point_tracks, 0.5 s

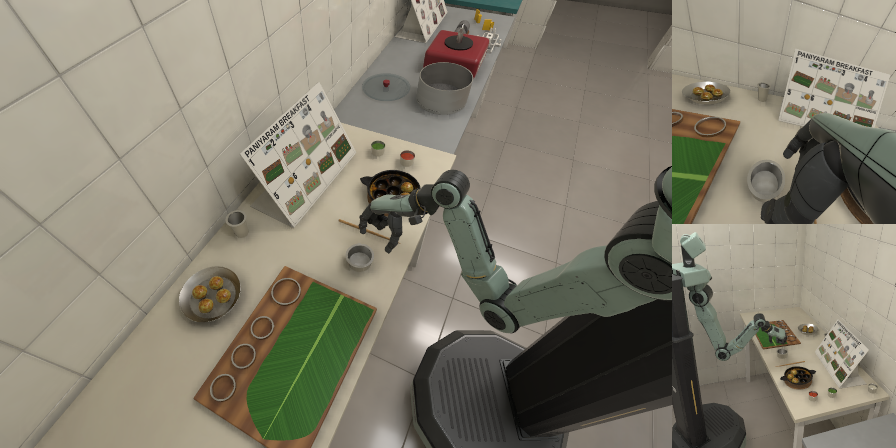R 111 38 980, -20 77 60, -71 -54 45, 47, tips 20 10 149, 20 101 150, 8 52 90, -14 49 80. Base. Camera 950, -4 -60 -80
0: (387.8, 201.8, 0.908)
1: (384.4, 243.5, 0.965)
2: (365.9, 230.0, 0.995)
3: (0.020, 0.010, 0.149)
4: (0.020, 0.101, 0.150)
5: (0.008, 0.052, 0.090)
6: (-0.014, 0.049, 0.080)
base: (0.000, 0.000, 0.000)

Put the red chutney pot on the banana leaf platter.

0: (407.1, 175.4, 0.993)
1: (394.5, 215.4, 1.043)
2: (380.9, 200.9, 1.078)
